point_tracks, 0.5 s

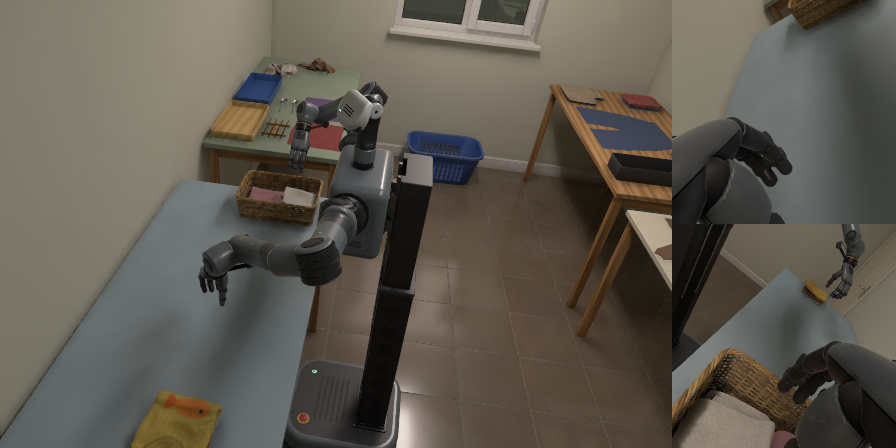R -143 -244 2243, -11 86 49, -17 47 -87, 71, tips 17 3 124, 28 91 125, 6 91 124, -17 91 121. L -346 206 1608, -5 86 50, 44 47 -77, 55, tips 17 -11 124, 27 -83 124, 6 -83 125, -16 -82 121. Base. Camera 2098, 9 -82 -57
0: (302.6, 136.2, 2.184)
1: (302.6, 159.5, 2.282)
2: (297.7, 167.9, 2.203)
3: (0.017, 0.003, 0.124)
4: (0.028, 0.091, 0.125)
5: (0.006, 0.091, 0.124)
6: (-0.017, 0.091, 0.121)
10: (215.1, 259.1, 1.548)
11: (221.1, 300.3, 1.579)
12: (214.1, 285.7, 1.637)
13: (0.017, -0.011, 0.124)
14: (0.027, -0.083, 0.124)
15: (0.006, -0.083, 0.125)
16: (-0.016, -0.082, 0.121)
base: (0.000, 0.000, 0.000)

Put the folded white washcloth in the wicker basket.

0: (304.1, 130.8, 2.152)
1: (304.8, 154.0, 2.256)
2: (298.4, 163.6, 2.168)
3: (0.017, -0.003, 0.124)
4: (0.029, 0.096, 0.125)
5: (0.006, 0.097, 0.124)
6: (-0.017, 0.096, 0.121)
10: (215.0, 259.1, 1.548)
11: (222.3, 303.0, 1.569)
12: (212.8, 283.2, 1.648)
13: (0.017, 0.003, 0.124)
14: (0.028, -0.096, 0.124)
15: (0.006, -0.097, 0.125)
16: (-0.017, -0.096, 0.121)
